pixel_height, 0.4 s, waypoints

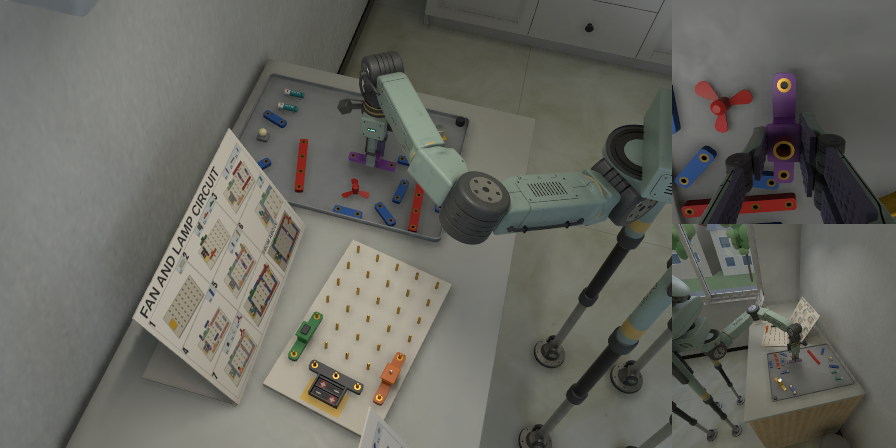R 118 1159 1013, 0 100 0, 30 0 95, 26. Base. Camera 1227, 2 82 58, 100 -3 0

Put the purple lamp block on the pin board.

R373152089500500500490
